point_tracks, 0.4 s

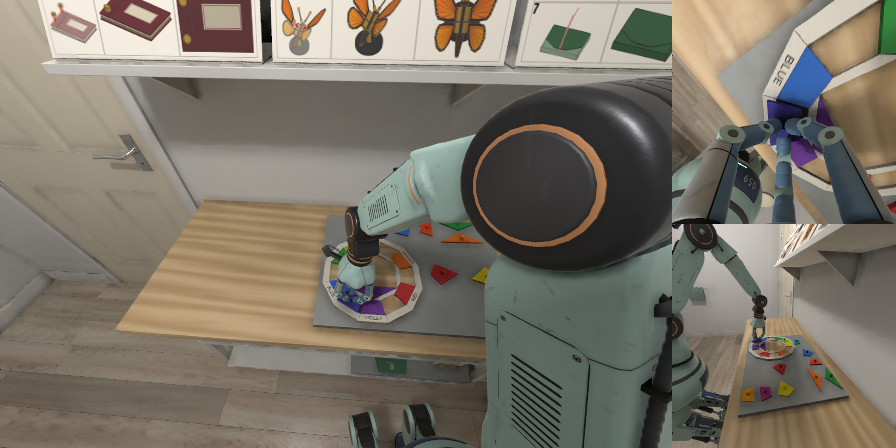R 42 193 640, -8 78 62, 89 -22 39, 7, tips 0 -12 146, 9 5 146, -11 6 146. Base. Camera 660, 0 -69 -72
0: (356.6, 265.2, 0.565)
1: (346.1, 296.7, 0.635)
2: (354.8, 293.3, 0.645)
3: (0.000, -0.012, 0.146)
4: (0.009, 0.005, 0.146)
5: (-0.011, 0.006, 0.146)
base: (0.000, 0.000, 0.000)

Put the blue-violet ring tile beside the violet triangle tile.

0: (359.2, 266.6, 0.566)
1: (349.0, 296.7, 0.639)
2: (355.5, 294.3, 0.646)
3: (0.000, 0.002, 0.138)
4: (-0.011, -0.005, 0.133)
5: (0.009, -0.005, 0.133)
